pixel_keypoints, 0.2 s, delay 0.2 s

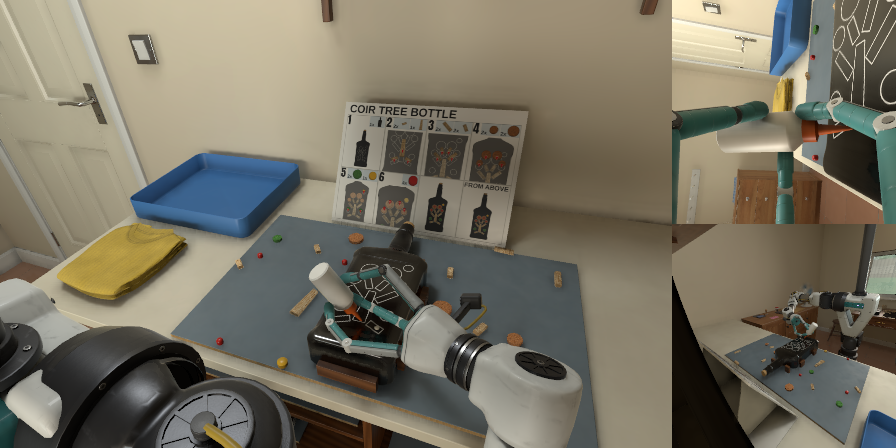R 14 108 623, -64 -23 74, -8 97 23, 34, tips 0 -22 199, 16 9 199, -25 16 199. Camera 576, -7 -83 -55

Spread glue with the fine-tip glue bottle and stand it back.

R544648528491584527489618521t500503499i491500498m513493496
